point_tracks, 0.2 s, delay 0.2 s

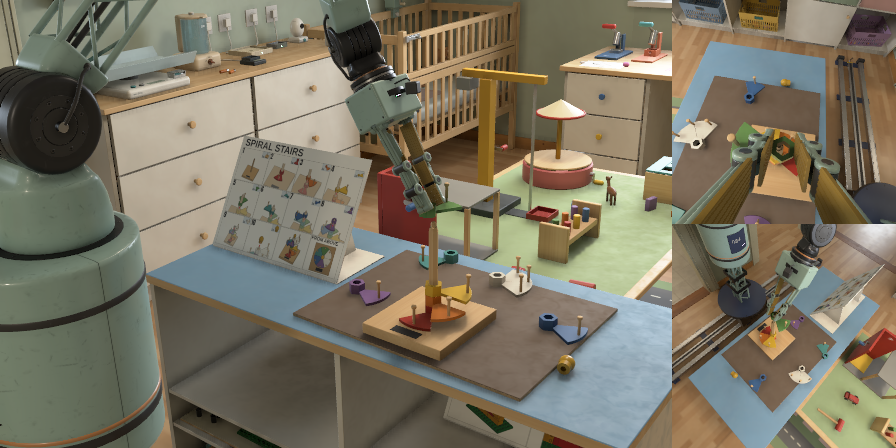R 179 -52 1606, 42 91 0, -63 30 -72, 31. Camera 839, -4 -93 -37
0: (400.4, 140.5, 1.606)
1: (433.6, 192.6, 1.624)
2: (419.2, 199.7, 1.588)

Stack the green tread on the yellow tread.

0: (405.2, 142.5, 1.606)
1: (435.2, 196.2, 1.611)
2: (429.5, 199.1, 1.597)
